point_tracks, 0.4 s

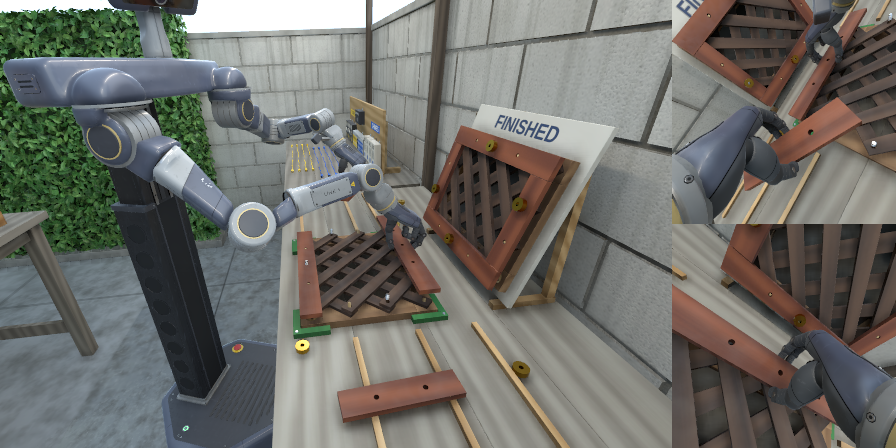R 187 56 909, 3 90 44, 99 -8 11, 45, tips 15 16 124, 24 76 125, 7 76 125, -10 42 56, -22 41 51. L 58 -132 1106, 3 90 43, -92 -14 37, 45, tips 15 -18 124, 24 -78 125, 6 -78 125, -10 -43 56, -22 -42 51. Base. Camera 536, -4 -90 -43
0: (404.8, 203.5, 0.855)
1: (390.5, 244.1, 0.905)
2: (413.1, 242.0, 0.912)
3: (0.015, 0.016, 0.124)
4: (0.024, 0.076, 0.125)
5: (0.007, 0.076, 0.125)
6: (-0.010, 0.042, 0.056)
7: (-0.022, 0.041, 0.051)
10: (351.5, 149.3, 1.054)
11: (343.1, 183.5, 1.118)
12: (361.0, 185.4, 1.094)
13: (0.015, -0.018, 0.124)
14: (0.024, -0.078, 0.125)
15: (0.006, -0.078, 0.125)
16: (-0.010, -0.043, 0.056)
17: (-0.022, -0.042, 0.051)
base: (0.000, 0.000, 0.000)

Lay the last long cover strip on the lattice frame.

0: (404.2, 208.2, 0.863)
1: (392.8, 248.2, 0.912)
2: (410.2, 246.6, 0.917)
3: (0.016, 0.032, 0.121)
4: (0.023, 0.069, 0.124)
5: (0.006, 0.069, 0.123)
6: (-0.010, 0.043, 0.055)
7: (-0.021, 0.041, 0.052)
10: (351.5, 149.2, 1.054)
11: (345.1, 183.6, 1.115)
12: (358.9, 185.1, 1.096)
13: (0.016, -0.032, 0.122)
14: (0.024, -0.072, 0.125)
15: (0.006, -0.071, 0.123)
17: (-0.021, -0.042, 0.051)
